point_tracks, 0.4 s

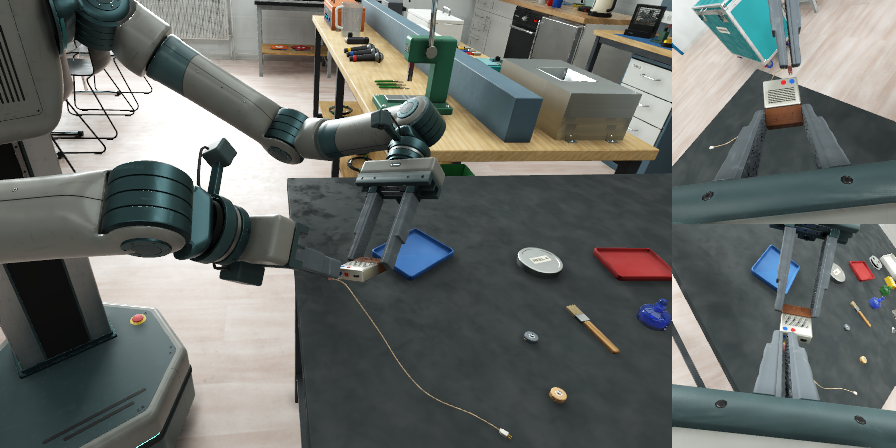R -12 58 585, 59 28 76, 79 -1 -62, 5. L 52 49 641, -34 85 -40, -80 -4 60, 45. Camera 498, 5 -84 -54
0: (261.2, 245.4, 0.494)
1: (318.9, 266.5, 0.593)
2: (333.5, 267.4, 0.577)
10: (394.7, 189.3, 0.689)
11: (352.7, 254.8, 0.661)
12: (390.4, 258.6, 0.622)

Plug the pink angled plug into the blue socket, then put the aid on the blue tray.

0: (263.0, 245.1, 0.496)
1: (321.7, 266.2, 0.593)
2: (333.3, 267.0, 0.581)
10: (394.7, 189.2, 0.689)
11: (355.3, 255.0, 0.658)
12: (387.4, 258.2, 0.625)
